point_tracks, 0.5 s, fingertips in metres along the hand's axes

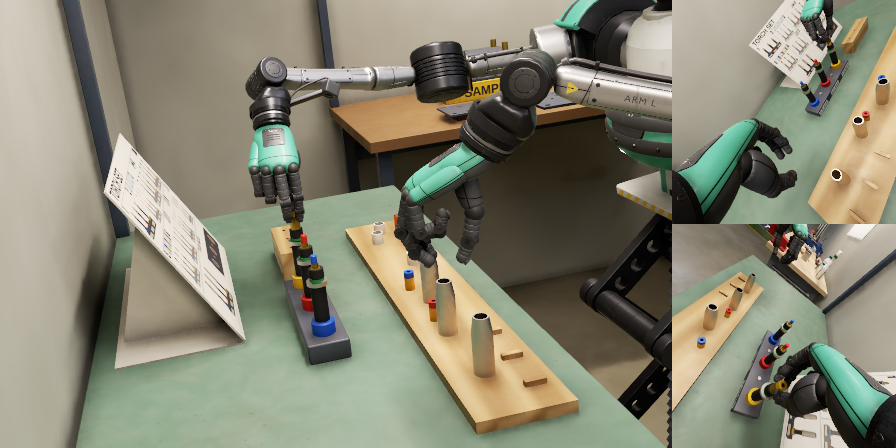R -67 -19 1258, 13 94 32, 6 32 -95, 7, tips 15 35 124, 24 57 126, 6 57 126, -10 40 65, -21 39 59. L 125 32 913, 13 94 32, 94 -1 -34, 23, tips 15 -27 124, 24 -66 126, 7 -65 126, -10 -40 66, -21 -39 59. Base. Camera 519, -12 -94 -32
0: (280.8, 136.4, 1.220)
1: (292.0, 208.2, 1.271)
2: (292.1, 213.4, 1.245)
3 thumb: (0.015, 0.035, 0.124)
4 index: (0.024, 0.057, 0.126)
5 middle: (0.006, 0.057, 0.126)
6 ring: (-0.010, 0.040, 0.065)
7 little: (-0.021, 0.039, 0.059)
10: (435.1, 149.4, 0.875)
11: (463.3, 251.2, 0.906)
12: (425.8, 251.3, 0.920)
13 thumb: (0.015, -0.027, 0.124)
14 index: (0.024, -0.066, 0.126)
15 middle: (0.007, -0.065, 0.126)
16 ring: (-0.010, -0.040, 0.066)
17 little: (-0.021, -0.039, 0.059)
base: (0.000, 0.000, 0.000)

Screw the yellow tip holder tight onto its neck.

0: (281.1, 136.8, 1.221)
1: (296.7, 208.9, 1.267)
2: (288.5, 213.0, 1.253)
3 thumb: (0.017, 0.055, 0.116)
4 index: (0.021, 0.046, 0.121)
5 middle: (0.006, 0.047, 0.120)
6 ring: (-0.010, 0.040, 0.059)
7 little: (-0.021, 0.040, 0.055)
10: (435.4, 149.1, 0.875)
11: (463.5, 251.0, 0.906)
12: (426.1, 251.0, 0.920)
17 little: (-0.021, -0.040, 0.058)
